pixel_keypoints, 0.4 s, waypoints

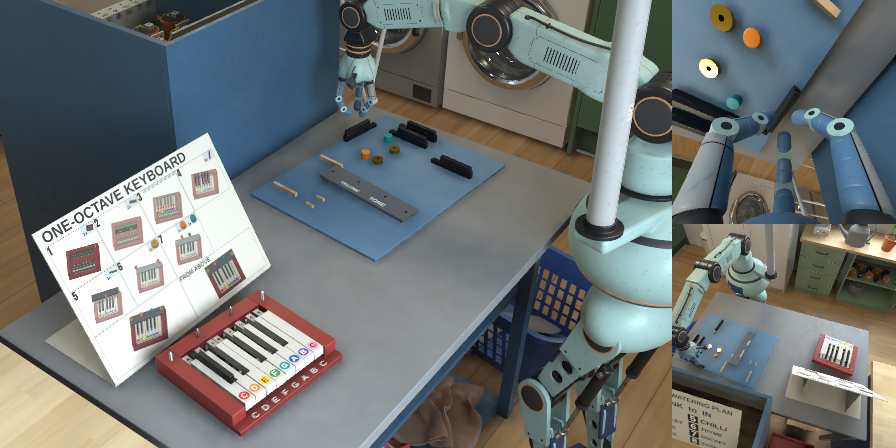R 49 -283 2184, -2 81 59, -76 -39 52, 22, tips 0 -19 147, 16 9 147, -16 10 147. Base. Camera 1140, 1 -81 -59

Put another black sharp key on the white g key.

R523272516525341516515333515t500500500i500500500m500500500 B500500500
